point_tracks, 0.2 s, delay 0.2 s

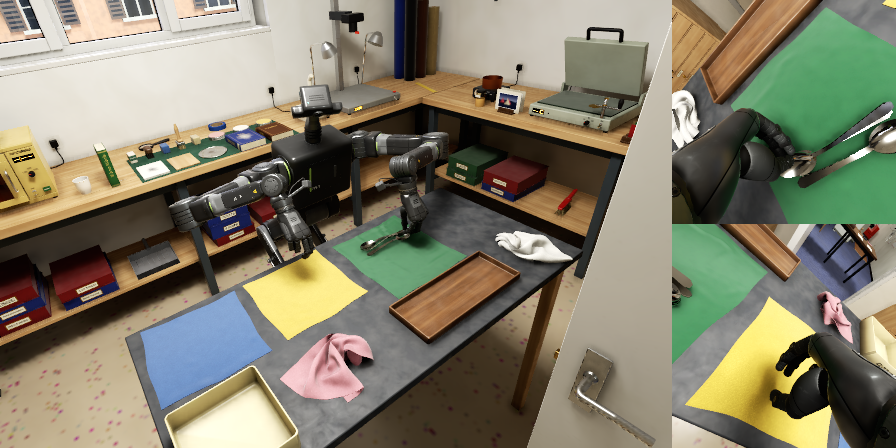R -106 83 1257, 2 80 60, 59 48 -65, 26, tips 15 26 124, 23 67 125, 6 67 125, -10 40 66, -21 39 60. L 240 16 1366, -9 64 77, -54 -68 50, 0, tips 15 -42 124, 23 -54 125, 6 -54 124, -10 -43 56, -22 -42 51. Base. Camera 823, -8 -84 -54
0: (298.4, 218.6, 1.184)
1: (297.5, 245.6, 1.272)
2: (305.4, 253.2, 1.242)
3: (0.015, 0.026, 0.124)
4: (0.023, 0.067, 0.125)
5: (0.006, 0.067, 0.125)
6: (-0.010, 0.040, 0.066)
7: (-0.021, 0.039, 0.060)
10: (413.7, 204.2, 1.274)
11: (403.3, 225.8, 1.371)
12: (407.0, 229.8, 1.361)
13: (0.015, -0.042, 0.124)
14: (0.023, -0.054, 0.125)
15: (0.006, -0.054, 0.124)
16: (-0.010, -0.043, 0.056)
17: (-0.022, -0.042, 0.051)
base: (0.000, 0.000, 0.000)

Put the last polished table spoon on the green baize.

0: (298.4, 218.7, 1.184)
1: (297.5, 245.6, 1.272)
2: (305.4, 253.2, 1.242)
4: (0.024, 0.068, 0.125)
7: (-0.021, 0.039, 0.059)
10: (414.0, 204.7, 1.275)
11: (403.4, 226.3, 1.372)
12: (407.0, 230.3, 1.362)
13: (0.016, -0.056, 0.119)
14: (0.022, -0.047, 0.122)
15: (0.006, -0.049, 0.122)
17: (-0.021, -0.041, 0.051)
